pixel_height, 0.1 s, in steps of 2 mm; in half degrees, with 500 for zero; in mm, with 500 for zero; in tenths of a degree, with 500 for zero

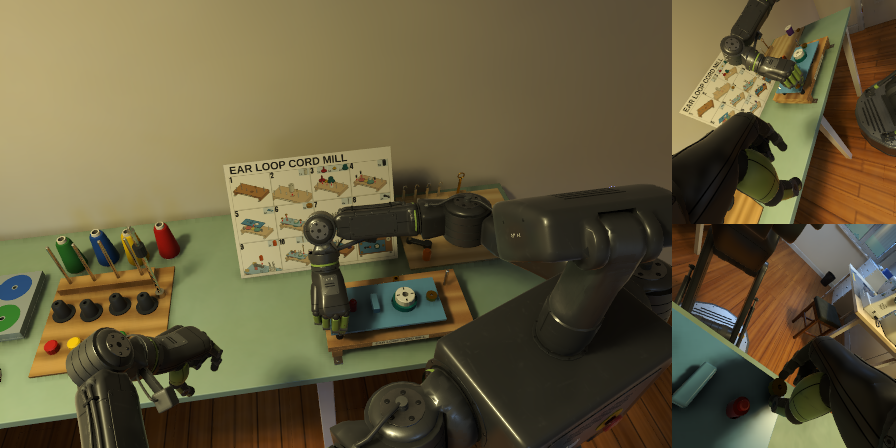R -21 909 596, 0 100 -1, 17 -1 -99, 12, tips 15 27 125, 15 66 126, 7 44 74, -10 40 66, -22 39 60. L -254 774 404, 1 100 -1, -61 0 -79, 25, tips 15 -19 125, 15 -74 125, 7 -44 74, -10 -41 66, -21 -39 60. Base. Camera 1770, -2 71 70, 100 3 0

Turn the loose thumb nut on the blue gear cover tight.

R338323429501490500497t500499500i500494500m500500500r500500500l500500500 L201376498500500500499t500500500i500500500m500500500r500500499l499500500 B500500500
